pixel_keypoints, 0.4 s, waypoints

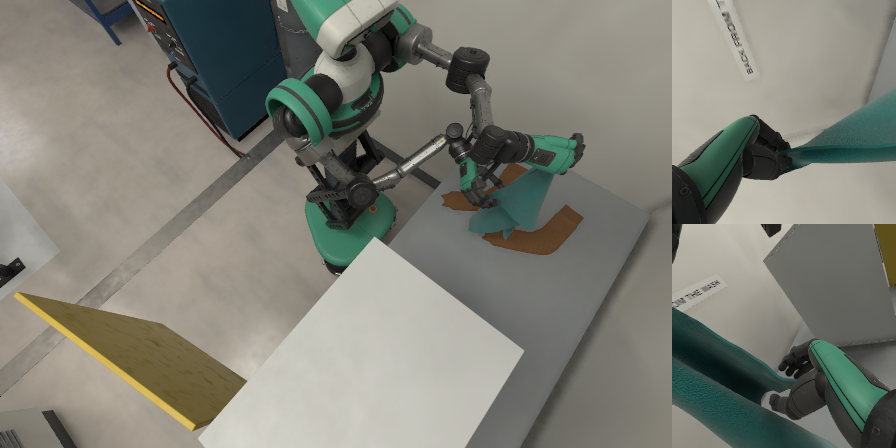R 467 -84 933, 83 55 1, -52 79 -32, 37, tips 15 21 124, 21 73 125, 4 72 125, -12 73 122, -27 76 109. L 522 -168 742, 73 -40 56, -67 -59 45, 0, tips 14 -44 124, 22 -52 126, 3 -50 127, -12 -47 122, -28 -49 110. Base. Camera 1993, -5 -40 -91

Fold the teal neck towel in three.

R626421500662446499657464501t500500500i500499500m500499500r500499500l500500500 L706413500t507459473i496526486m503516491r500499500l500500500
